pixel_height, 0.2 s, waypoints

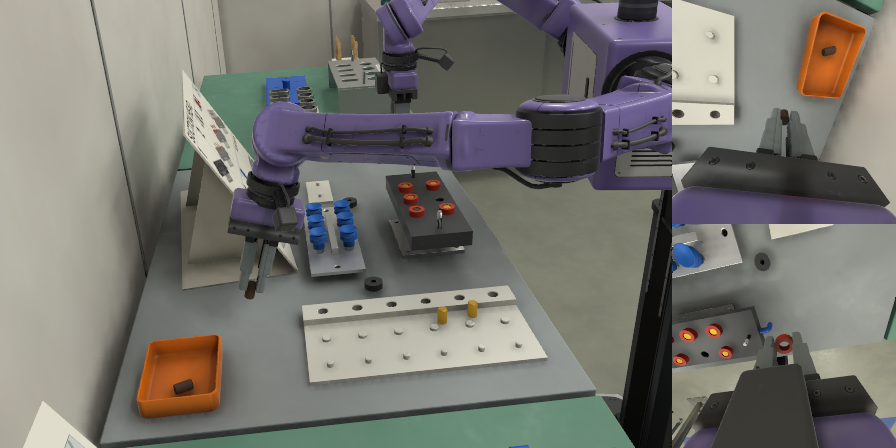R 102 449 1308, -1 100 0, -10 0 99, 25. L -142 494 836, -28 96 -8, -95 -29 -9, 12. Base. Camera 595, -2 44 90, 100 5 0

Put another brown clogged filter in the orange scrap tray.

R399129147500500500494 L210305088495500520495 B500500500
